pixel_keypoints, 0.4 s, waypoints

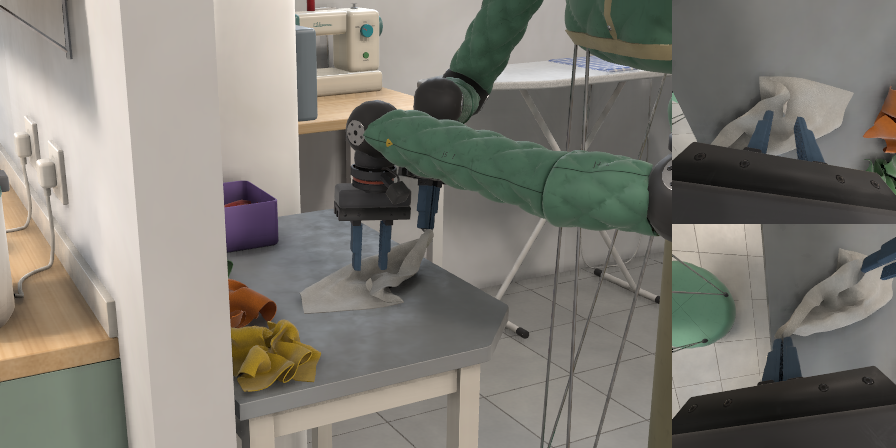R 155 -3 1662, -11 99 -5, -78 -12 -62, 2. L 53 58 1506, -3 96 29, -98 2 -18, 30. Base. Camera 560, -2 -96 -30

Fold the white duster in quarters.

R595393500592497499585495501 L536467506517578506548576506 B500500500
